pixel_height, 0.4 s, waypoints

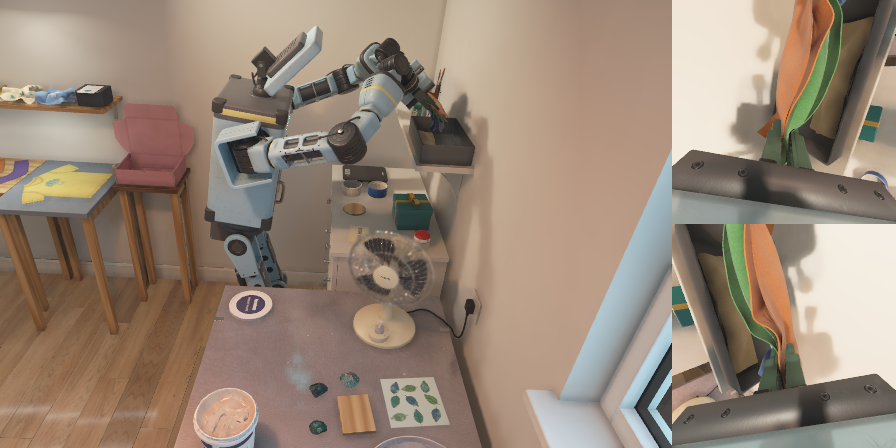R 357 479 1568, 74 65 18, 66 -75 0, 7. L 357 480 1732, 74 65 -20, -66 75 0, 9. Base. Camera 1129, 3 52 86, 100 -6 0

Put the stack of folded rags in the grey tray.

R450114633500500503499 L441100631500500503498 B500500500
